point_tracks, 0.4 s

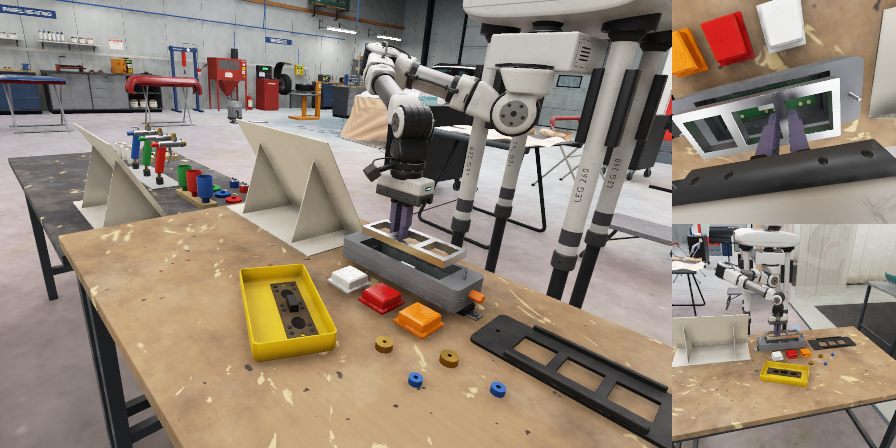R 133 16 836, -6 93 35, -67 -30 68, 13. Base. Camera 407, 6 -93 -36
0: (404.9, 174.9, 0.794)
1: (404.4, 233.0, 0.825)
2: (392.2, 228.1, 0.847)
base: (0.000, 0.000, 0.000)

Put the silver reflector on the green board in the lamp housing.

0: (402.3, 182.5, 0.801)
1: (400.7, 239.5, 0.834)
2: (390.5, 235.2, 0.853)
